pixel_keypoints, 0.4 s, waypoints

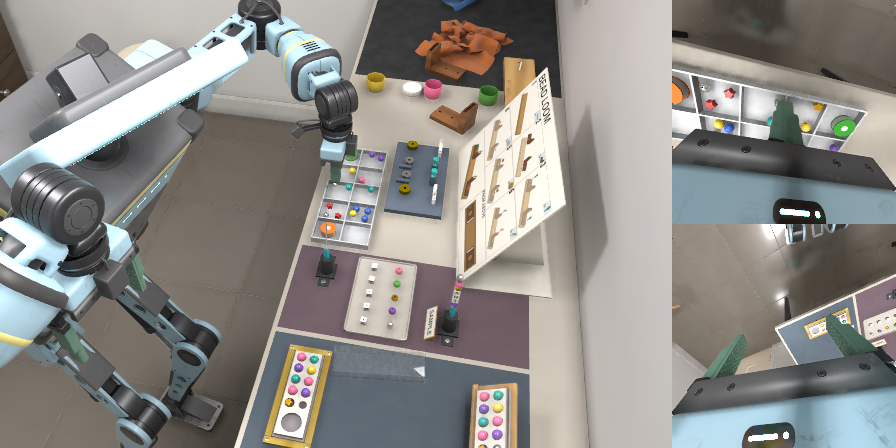R -294 119 834, 0 68 73, 42 -67 62, 110. L 0 -111 1463, -1 68 73, 19 -72 67, 0. Base. Camera 1031, 0 -68 -73

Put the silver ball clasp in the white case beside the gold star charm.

R247547500 L498374495499430496497439496 B500500500
